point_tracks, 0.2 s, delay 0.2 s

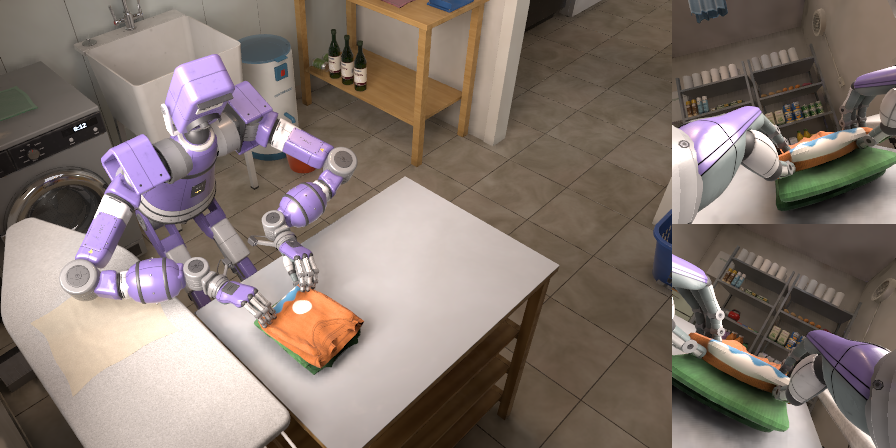R -174 239 1556, 66 73 21, 52 -23 -83, 13, tips 16 33 125, 21 62 125, 4 60 126, -12 60 122. L -92 170 1628, 22 97 -14, -52 23 82, 10, tips 15 -34 125, 21 -59 126, 4 -58 126, -12 -60 122. Base. Camera 2102, -3 -74 -67
0: (235.0, 283.1, 1.531)
1: (264.5, 316.7, 1.570)
2: (270.0, 315.4, 1.543)
3: (0.016, 0.033, 0.125)
4: (0.021, 0.062, 0.125)
5: (0.004, 0.060, 0.126)
6: (-0.012, 0.060, 0.122)
10: (291.4, 243.1, 1.645)
11: (298.2, 287.2, 1.641)
12: (303.5, 285.6, 1.616)
13: (0.015, -0.034, 0.125)
14: (0.021, -0.059, 0.126)
15: (0.004, -0.058, 0.126)
16: (-0.012, -0.060, 0.122)
base: (0.000, 0.000, 0.000)

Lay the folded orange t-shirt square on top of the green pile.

0: (235.9, 283.6, 1.531)
1: (266.5, 317.0, 1.564)
2: (269.8, 316.2, 1.548)
3: (0.015, 0.042, 0.124)
4: (0.021, 0.054, 0.125)
5: (0.004, 0.051, 0.125)
6: (-0.012, 0.052, 0.122)
10: (291.7, 243.5, 1.644)
11: (299.4, 287.4, 1.636)
12: (302.9, 286.3, 1.620)
13: (0.015, -0.041, 0.125)
14: (0.021, -0.049, 0.125)
15: (0.004, -0.048, 0.126)
16: (-0.012, -0.052, 0.122)
